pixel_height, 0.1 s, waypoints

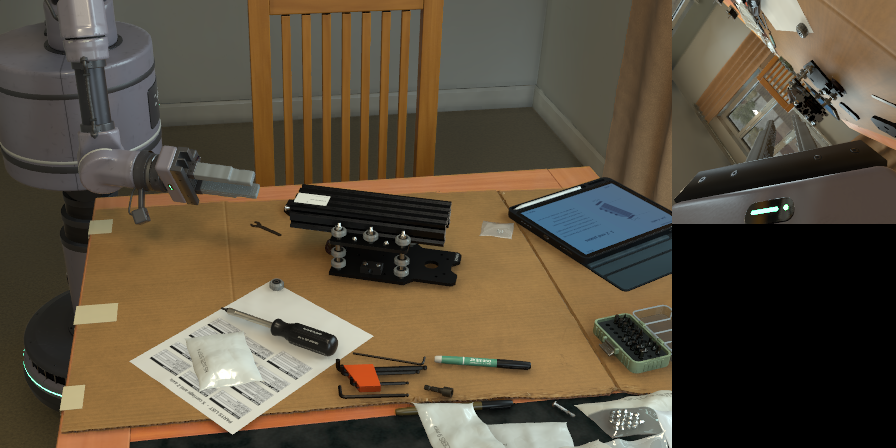R -138 693 1316, 97 0 -24, 13 85 51, 30. Camera 830, 0 50 86, 100 -1 0

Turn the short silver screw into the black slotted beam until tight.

done
